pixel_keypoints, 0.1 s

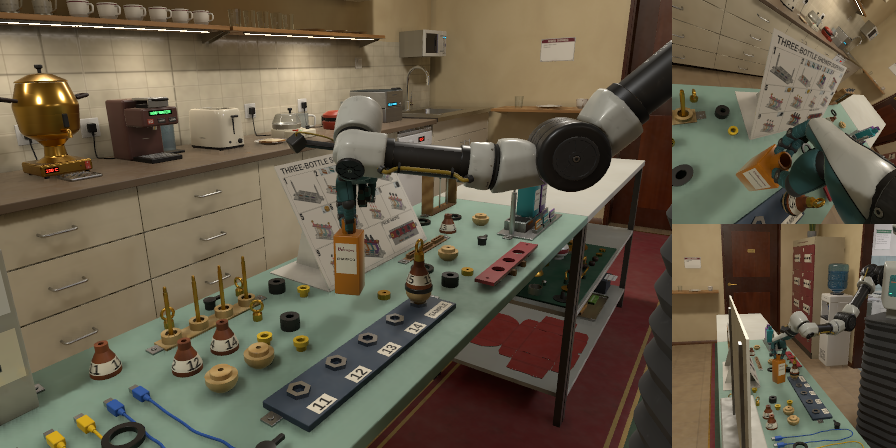R 24 -1 942, 3 96 29, -3 -29 96, 17, tips 15 30 124, 25 62 125, 6 62 125, -10 41 58, -21 39 53. Base. Camera 459, -3 -96 -29

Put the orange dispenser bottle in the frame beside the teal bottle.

R518379515521474522518470506t504533486i496482493m500483492r500500500l500501499 B500500500
